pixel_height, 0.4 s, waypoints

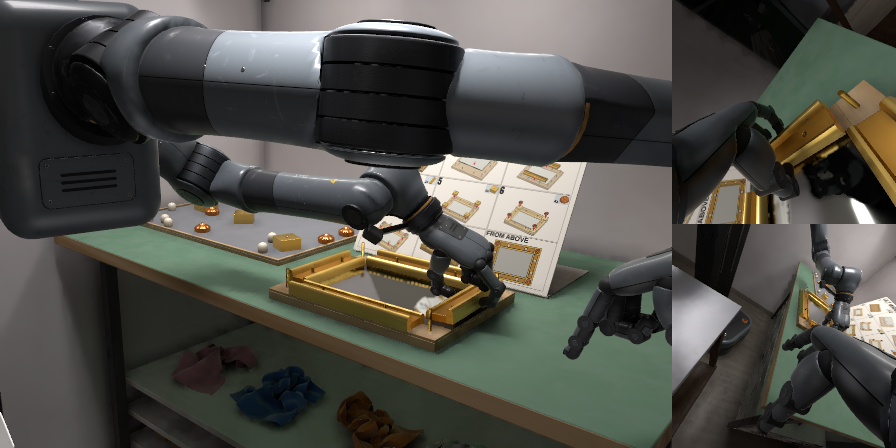R 293 289 590, -2 100 0, -62 -1 78, 71, tips 17 -13 122, 29 105 124, 6 43 75, -13 40 67. L 206 359 943, 22 95 23, -86 7 51, 24, tips 17 -18 108, 26 -74 109, 6 -45 64, -14 -43 57. Base. Camera 393, 0 25 97, 100 -1 0

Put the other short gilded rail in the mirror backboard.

R632363104500500500499t500500500i500500500m500500500r500500500 L468305025500500500485t501496499i499504499m500500500r500500499 B500500500
